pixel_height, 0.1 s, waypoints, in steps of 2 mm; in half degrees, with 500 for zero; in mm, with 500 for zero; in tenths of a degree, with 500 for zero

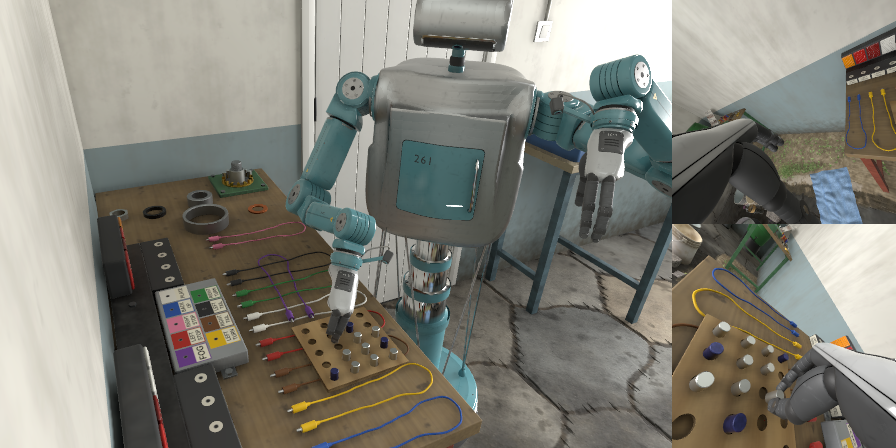R 18 686 774, -18 98 -1, -13 -4 -99, 3, tips 16 34 124, 16 60 125, 6 43 73. L 414 363 704, 0 100 0, 30 0 95, 96, tips 15 12 123, 21 -106 124, 4 -106 125. Base. Camera 1578, 1 49 87, 100 -3 0

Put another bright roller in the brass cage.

R296304452501525500497t501513496i502488496m500500494 L583213608 B500500500
